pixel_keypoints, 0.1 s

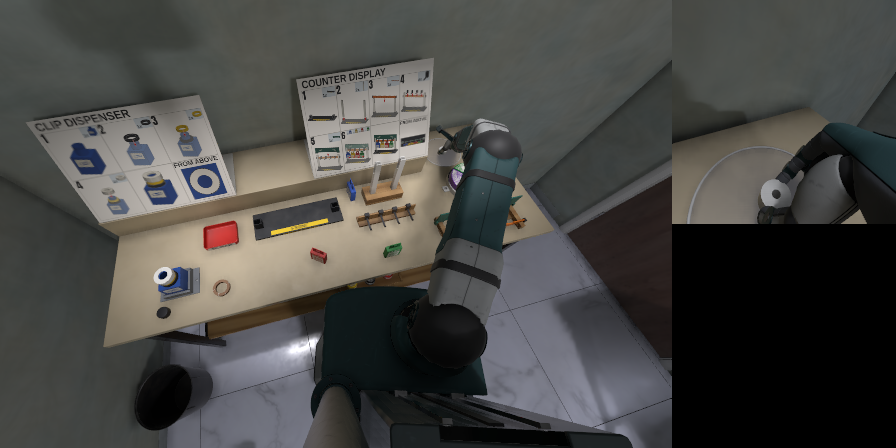R 441 -304 1054, -24 19 95, 75 -58 31, 14, tips 16 26 124, 16 66 125, 6 44 70. Base. Head 2 62. Camera 804, 0 -47 -88

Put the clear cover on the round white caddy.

R627365499604390502608386498t500506499i500495499m500500497 B500500500
